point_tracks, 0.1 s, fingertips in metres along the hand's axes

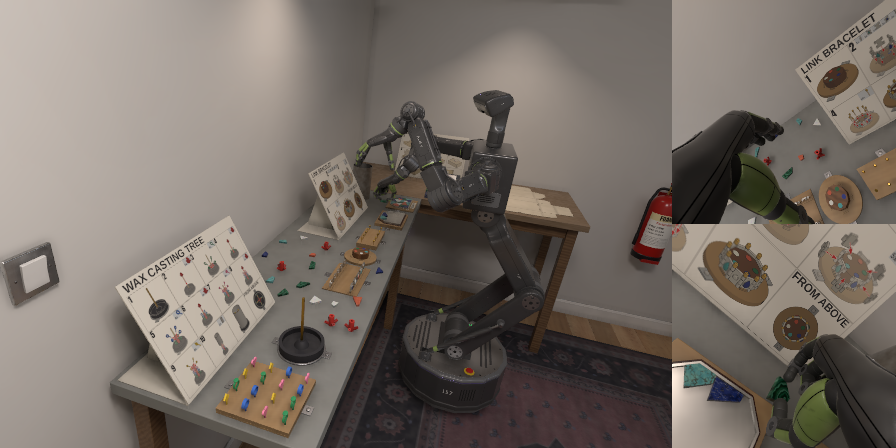R 229 -110 1949, -7 92 40, -97 -16 20, 12, tips 17 28 107, 17 64 109, 6 45 63, -10 43 56, -22 42 51. L 143 -213 1453, -8 91 40, 95 19 -25, 96, tips 15 12 123, 21 -106 124, 4 -106 125, -13 -107 122, -28 -104 102. Base. Camera 736, 7 -91 -40
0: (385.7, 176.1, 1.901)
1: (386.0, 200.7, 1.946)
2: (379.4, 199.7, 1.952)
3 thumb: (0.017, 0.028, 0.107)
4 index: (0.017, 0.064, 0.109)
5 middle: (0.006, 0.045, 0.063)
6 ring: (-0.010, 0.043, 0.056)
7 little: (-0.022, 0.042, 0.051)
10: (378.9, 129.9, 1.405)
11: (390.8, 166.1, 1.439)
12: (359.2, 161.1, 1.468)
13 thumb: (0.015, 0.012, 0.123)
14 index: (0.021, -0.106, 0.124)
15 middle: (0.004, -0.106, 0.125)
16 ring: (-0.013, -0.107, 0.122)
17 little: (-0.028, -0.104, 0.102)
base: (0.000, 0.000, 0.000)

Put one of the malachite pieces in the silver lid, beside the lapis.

0: (389.0, 180.0, 1.888)
1: (387.9, 204.4, 1.935)
2: (383.8, 203.8, 1.938)
3 thumb: (0.017, 0.032, 0.105)
4 index: (0.019, 0.057, 0.106)
5 middle: (0.006, 0.045, 0.064)
6 ring: (-0.011, 0.042, 0.057)
7 little: (-0.021, 0.041, 0.051)
